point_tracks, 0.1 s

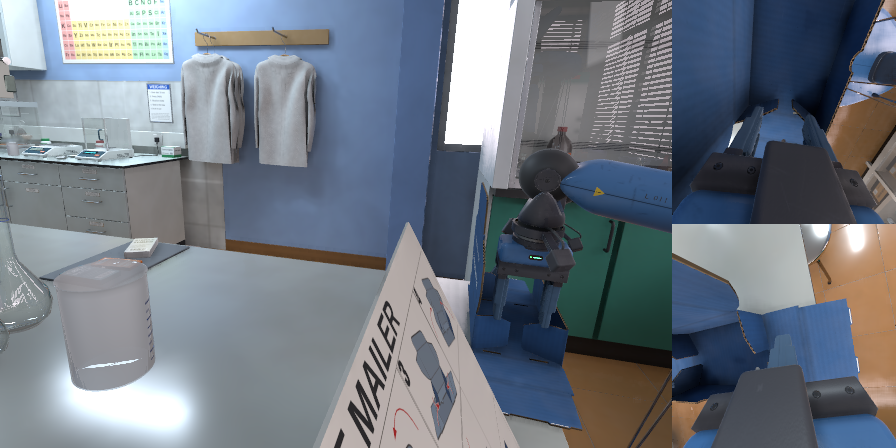R 358 106 862, -53 84 14, 28 2 96, 0. L 295 142 629, -2 94 33, 95 12 -27, 58. Base. Camera 1167, 3 -96 -26
0: (531.3, 225.8, 0.846)
1: (499.0, 272.0, 0.853)
2: (497.9, 271.0, 0.872)
10: (533.6, 242.5, 0.589)
11: (546.6, 316.5, 0.618)
12: (493.6, 307.8, 0.639)
base: (0.000, 0.000, 0.000)

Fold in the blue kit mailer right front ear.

0: (533.4, 220.1, 0.869)
1: (509.1, 269.1, 0.873)
2: (507.8, 268.1, 0.892)
10: (529.6, 251.4, 0.591)
11: (545.2, 324.7, 0.619)
12: (490.8, 316.5, 0.641)
